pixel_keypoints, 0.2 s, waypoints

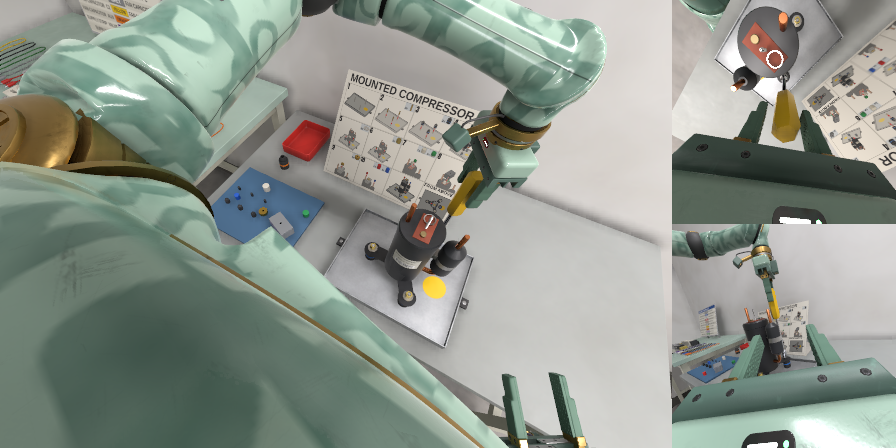R 289 232 385, -3 -96 28, 100 -3 1, 60. L 235 -61 465, -1 51 86, -1 -86 51, 45. Base. Head 44 59. Camera 664, 0 -51 -86

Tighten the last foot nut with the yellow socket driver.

L670365499620427495645466503 B500500500 E499500
